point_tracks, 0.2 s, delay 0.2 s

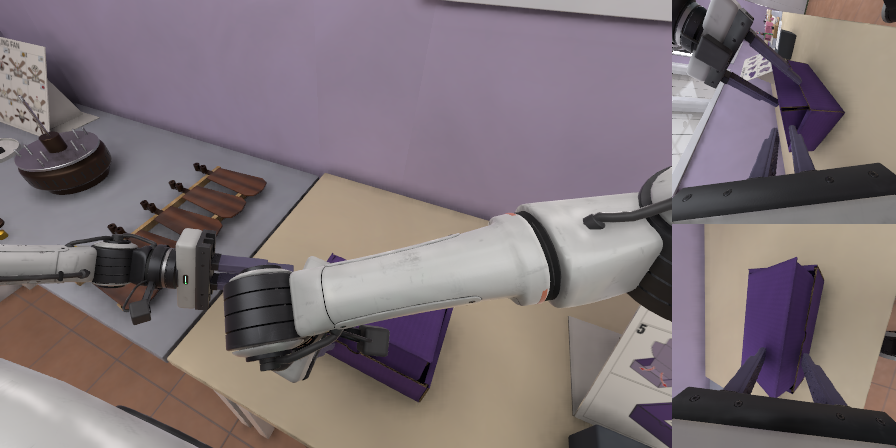R 0 150 493, 22 31 93, -41 89 -20, 66. L -87 92 532, 97 13 23, -23 85 48, 20. Base. Camera 567, 0 -70 -71
0: (313.1, 316.1, 0.382)
1: (346.0, 292.8, 0.501)
2: (323.7, 344.9, 0.484)
10: (209.7, 270.4, 0.505)
11: (282.4, 285.9, 0.542)
12: (285.9, 268.0, 0.523)
base: (0.000, 0.000, 0.000)

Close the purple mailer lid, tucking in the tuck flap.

0: (313.4, 319.3, 0.385)
1: (345.9, 296.0, 0.504)
2: (323.8, 347.7, 0.487)
10: (209.7, 270.4, 0.505)
11: (282.4, 285.9, 0.542)
12: (285.8, 268.0, 0.523)
